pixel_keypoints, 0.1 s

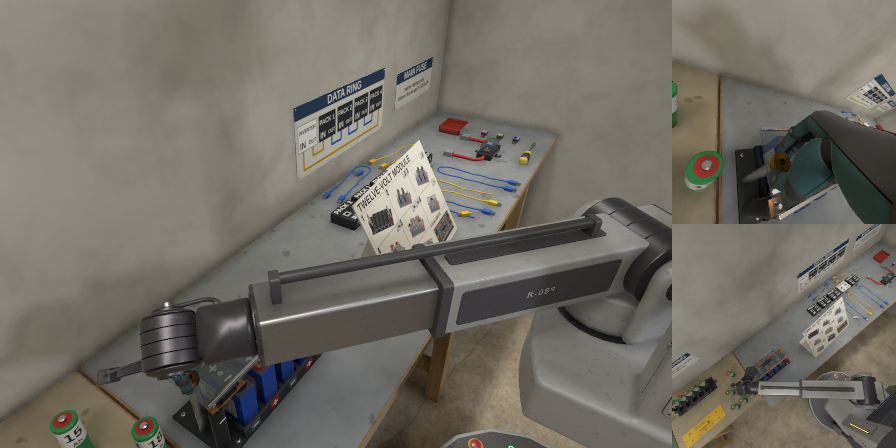R -243 253 725, 0 84 55, -26 -53 81, 21, tips 16 28 122, 24 63 122, 6 65 123, -8 29 64, -17 31 57. Base. Camera 762, 0 -83 -55

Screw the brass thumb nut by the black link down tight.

R339650499350735509357716492t500517494i499496499m499489496r500500498l501500500 B500500500
